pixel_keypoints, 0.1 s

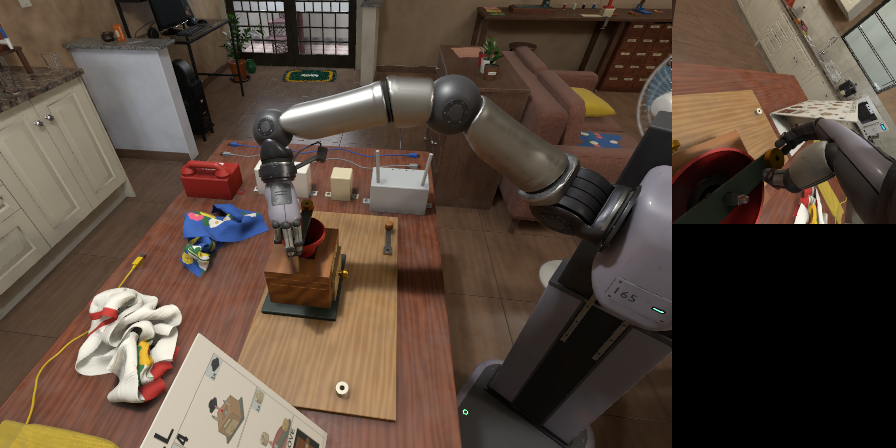R -78 34 645, 1 76 65, 17 64 -75, 29, tips 12 18 105, 20 60 105, 6 61 105, -8 34 55. Base. Camera 1501, -1 -76 -65

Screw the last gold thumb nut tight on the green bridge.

R452445501455515496460538505t500500500i500499500m500500500r500500500 B500500500
